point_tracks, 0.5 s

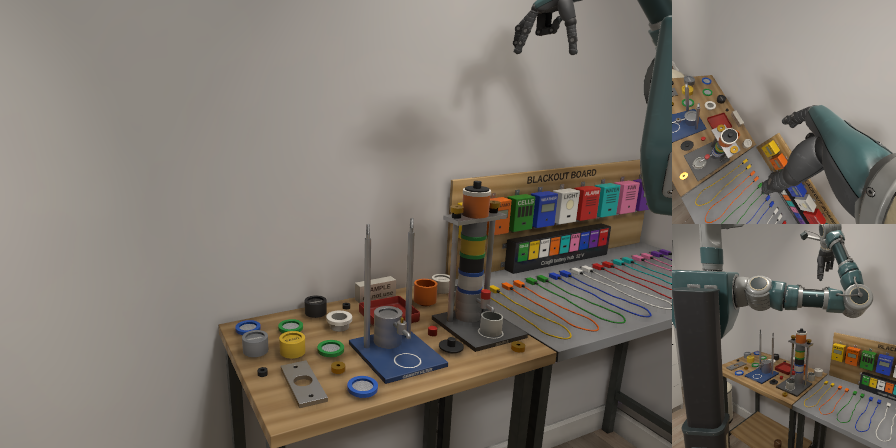R 439 -370 1076, -4 95 32, -79 -23 58, 96, tips 15 -10 123, 24 101 126, 6 104 126, -10 40 66, -21 39 60. Base. Camera 595, -1 -96 -29
0: (554.0, -15.5, 1.038)
1: (572.9, 47.8, 1.043)
2: (516.6, 46.2, 1.109)
3: (0.015, -0.010, 0.123)
4: (0.024, 0.101, 0.126)
5: (0.006, 0.104, 0.126)
6: (-0.010, 0.040, 0.066)
7: (-0.021, 0.039, 0.060)
base: (0.000, 0.000, 0.000)

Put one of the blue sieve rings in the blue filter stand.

0: (512.1, -27.8, 1.018)
1: (513.7, 42.0, 1.041)
2: (477.5, 27.5, 1.125)
3: (0.015, -0.011, 0.123)
4: (0.024, 0.104, 0.125)
7: (-0.021, 0.039, 0.059)
